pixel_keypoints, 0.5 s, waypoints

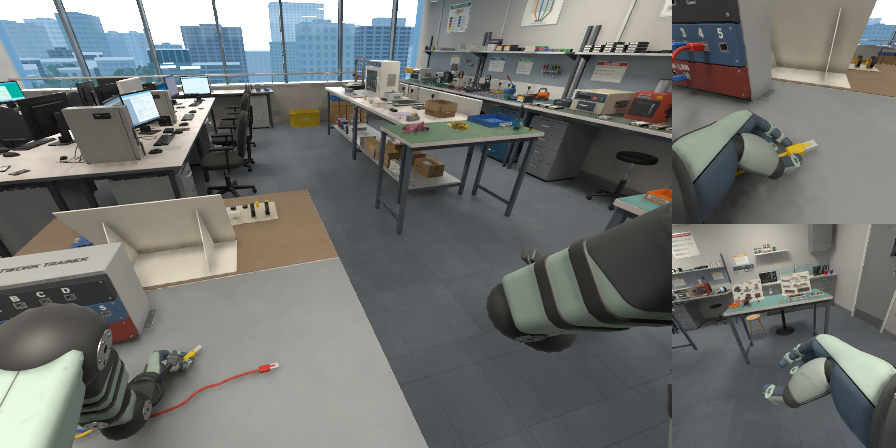R 391 135 527, 17 6 98, 98 12 -17, 19, tips 13 17 104, 13 61 105, 5 36 62, -8 34 56. L -355 317 683, 41 22 88, 84 28 -46, 5, tips 14 -27 104, 13 -53 104, 5 -36 61, -8 -34 55. Base. Camera 1516, 0 -85 -52

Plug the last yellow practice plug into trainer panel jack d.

R759634500698607501726612499t500500500i500500500m500500500r500500501 L295709488350696493346690488t500494498i501505499m500500495r500500496 B500500500
